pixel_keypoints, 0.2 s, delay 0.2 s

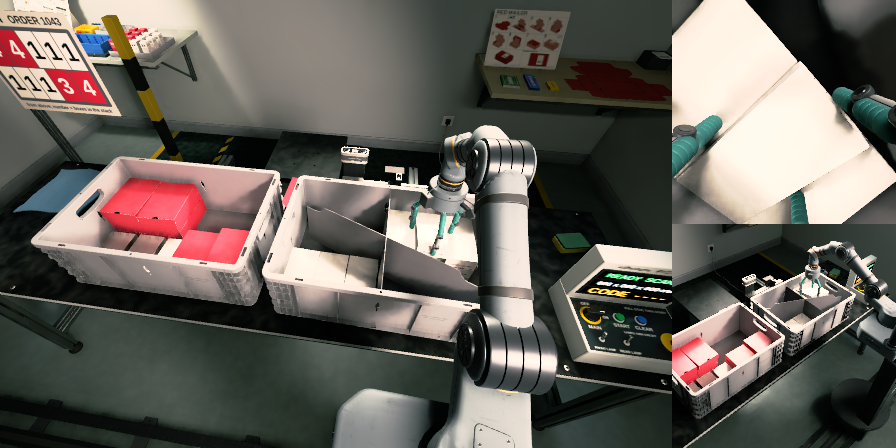R 294 41 938, -2 73 68, -17 67 -72, 122. Base. Head 10 49. Camera 871, 0 -66 -75

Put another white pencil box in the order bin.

R604468509592495502595537505 B500500500
